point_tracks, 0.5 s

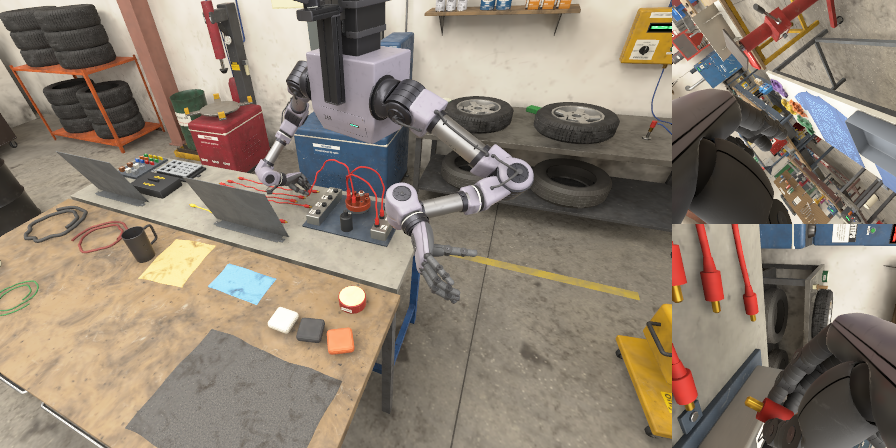R -139 -159 1731, 80 58 18, 27 -60 75, 11, tips 15 33 124, 22 59 125, 5 60 125, -12 43 56, -28 40 51. L 274 109 761, 86 39 -32, 50 -76 41, 96, tips 15 12 123, 26 -105 124, 5 -106 125, -16 -106 122, -40 -102 103. Base. Camera 1019, -8 -79 -61
0: (286.8, 176.1, 1.710)
1: (305.7, 192.5, 1.719)
2: (307.8, 189.1, 1.743)
3: (0.015, 0.033, 0.124)
4: (0.022, 0.059, 0.125)
5: (0.005, 0.060, 0.125)
6: (-0.012, 0.043, 0.056)
7: (-0.028, 0.040, 0.051)
10: (409.9, 250.1, 0.800)
11: (470.6, 252.1, 0.785)
12: (451.6, 295.9, 0.737)
13: (0.015, 0.012, 0.123)
14: (0.026, -0.105, 0.124)
15: (0.005, -0.106, 0.125)
16: (-0.016, -0.106, 0.122)
17: (-0.040, -0.102, 0.103)
base: (0.000, 0.000, 0.000)

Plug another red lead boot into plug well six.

0: (291.4, 175.3, 1.714)
1: (310.9, 190.4, 1.716)
2: (312.5, 188.2, 1.730)
3: (0.018, 0.062, 0.110)
4: (0.021, 0.043, 0.119)
5: (0.005, 0.045, 0.118)
7: (-0.027, 0.040, 0.050)
10: (410.0, 250.1, 0.800)
11: (470.7, 252.0, 0.785)
12: (451.7, 295.9, 0.737)
